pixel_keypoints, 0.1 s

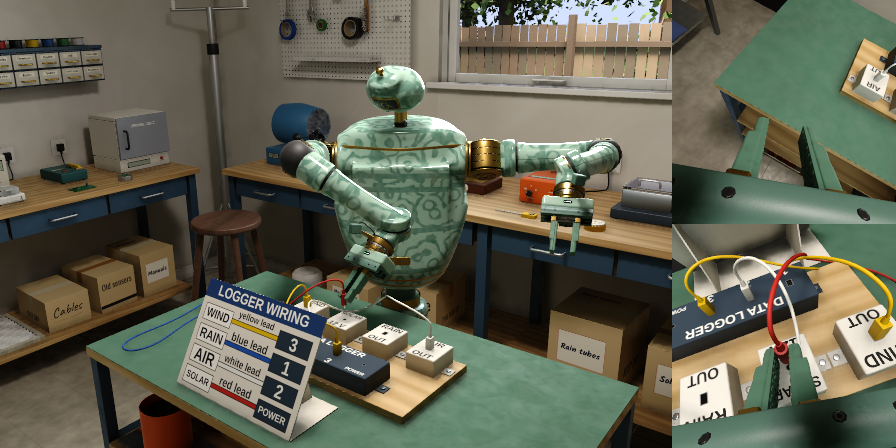R 25 166 1489, -56 79 -27, -65 -21 73, 12. L 505 55 1434, -24 88 -40, -93 -10 36, 32. Base. Camera 1603, -3 -95 -30

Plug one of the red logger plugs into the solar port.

R538544500512608503507604497 L729465500 B500500500
